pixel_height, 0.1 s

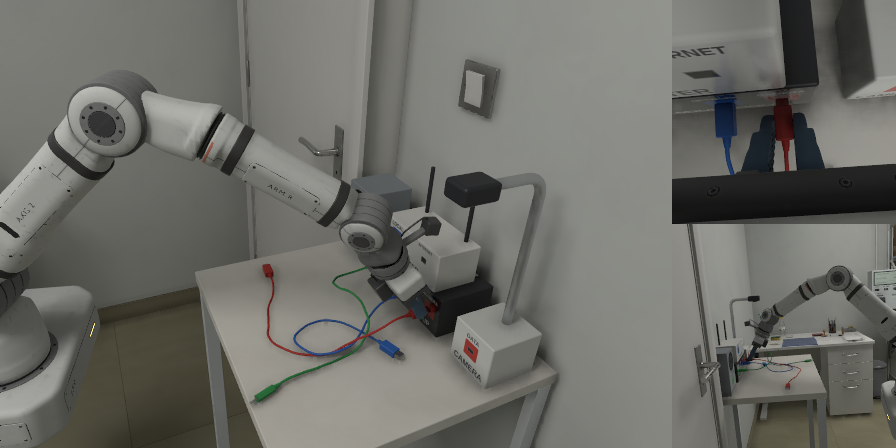R 162 547 700, 46 86 22, 43 0 -90, 16. Camera 605, 2 48 88, 100 -4 0

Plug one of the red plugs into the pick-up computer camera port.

R420305058500500499484
